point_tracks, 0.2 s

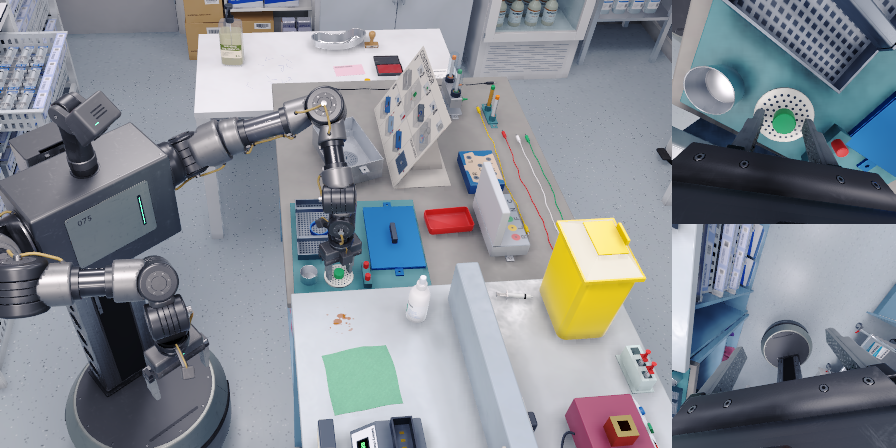R -325 319 1454, -4 69 72, -74 47 -49, 110. L 9 135 1959, -3 69 72, 89 -30 33, 53. Base. Camera 1532, 4 -69 -72
0: (172.2, 342.6, 1.368)
1: (205.4, 357.9, 1.486)
2: (152.9, 393.5, 1.423)
10: (339.7, 242.1, 1.873)
11: (349.5, 266.6, 1.971)
12: (326.5, 275.0, 1.947)
base: (0.000, 0.000, 0.000)

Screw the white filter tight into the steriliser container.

0: (172.3, 342.6, 1.368)
1: (205.5, 357.8, 1.486)
2: (153.0, 393.5, 1.423)
10: (340.1, 242.0, 1.874)
11: (343.3, 269.0, 1.965)
12: (333.0, 272.6, 1.954)
